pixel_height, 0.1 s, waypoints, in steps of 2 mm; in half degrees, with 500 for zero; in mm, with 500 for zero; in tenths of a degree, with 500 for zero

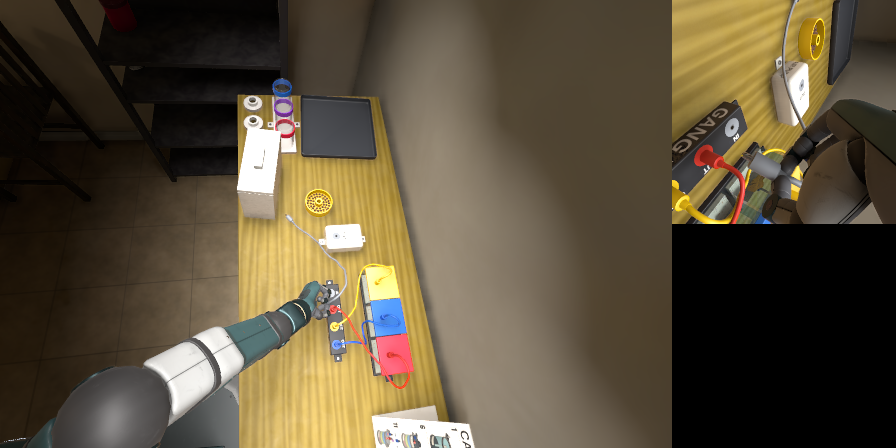R 110 882 142, 73 67 -13, 1 18 98, 0, tips 18 37 106, 19 53 107, 7 45 63. Base. Camera 1818, 13 91 39, 99 -14 0

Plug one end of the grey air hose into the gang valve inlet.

R330304468500500501501t503517490i504485490m500499501 B499500500
